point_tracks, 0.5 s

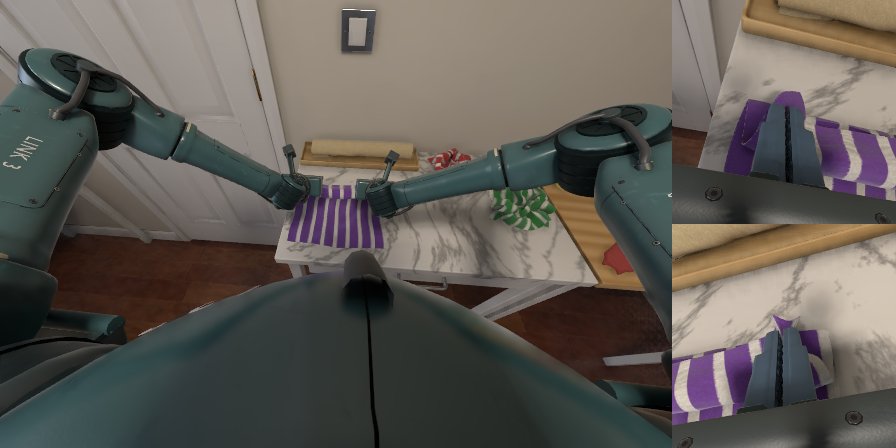R 113 -115 663, 8 -30 95, 99 9 -5, 2. L -82 -132 674, 10 -31 95, 99 8 -8, 2. Base. Head 6 54. Camera 1375, 0 -58 -81
0: (377.6, 190.9, 0.549)
1: (369.6, 183.9, 0.663)
2: (377.1, 184.5, 0.662)
10: (297.5, 185.1, 0.560)
11: (311.3, 179.5, 0.673)
12: (304.1, 179.0, 0.675)
base: (0.000, 0.000, 0.000)
head: (0.098, 0.950)

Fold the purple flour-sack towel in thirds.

0: (377.2, 193.7, 0.550)
1: (369.3, 185.7, 0.664)
2: (377.1, 186.3, 0.663)
10: (295.7, 185.5, 0.560)
11: (309.5, 179.5, 0.673)
12: (301.8, 179.0, 0.674)
head: (0.099, 0.949)
